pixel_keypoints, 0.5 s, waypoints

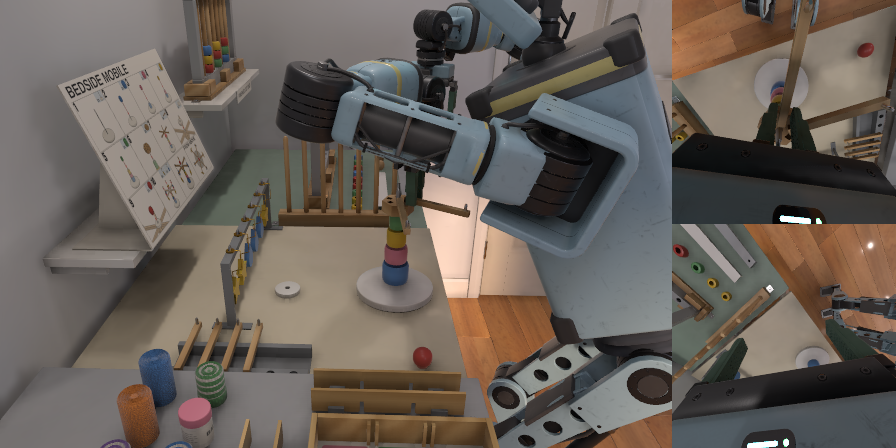R 231 -282 1349, 1 90 43, 88 20 -43, 110. L 158 -54 1074, 1 90 43, -53 37 -76, 19. Base. Camera 653, -1 -90 -43

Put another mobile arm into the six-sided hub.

R592260500 L577353475571447475578437477 B500500500
